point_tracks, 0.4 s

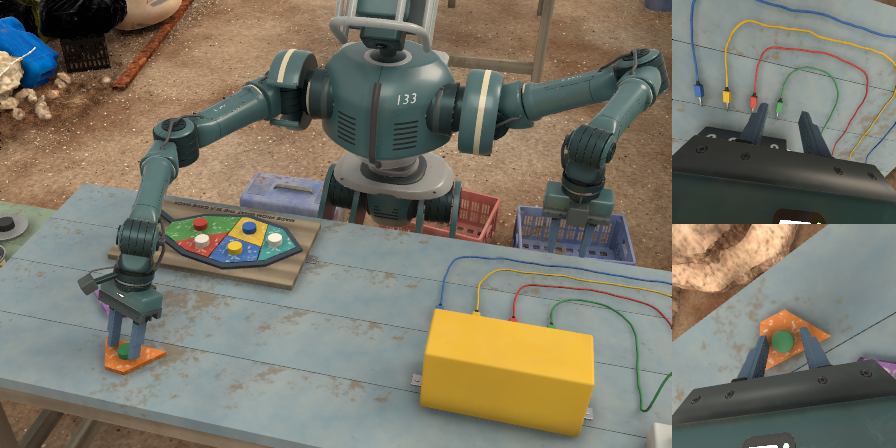R -380 218 1306, -21 93 30, -81 -34 47, 44. L 415 41 1310, 0 80 60, 96 16 -22, 44. Base. Camera 980, -1 -80 -59
0: (131.4, 283.9, 1.270)
1: (135.3, 352.1, 1.291)
2: (111.0, 337.2, 1.321)
10: (579.4, 190.5, 1.238)
11: (584.7, 248.8, 1.303)
12: (548.1, 243.0, 1.317)
base: (0.000, 0.000, 0.000)

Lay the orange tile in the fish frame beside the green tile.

0: (132.2, 284.5, 1.271)
1: (128.3, 348.0, 1.301)
2: (119.1, 342.3, 1.313)
10: (579.3, 190.5, 1.239)
11: (584.5, 248.9, 1.303)
12: (548.0, 243.0, 1.317)
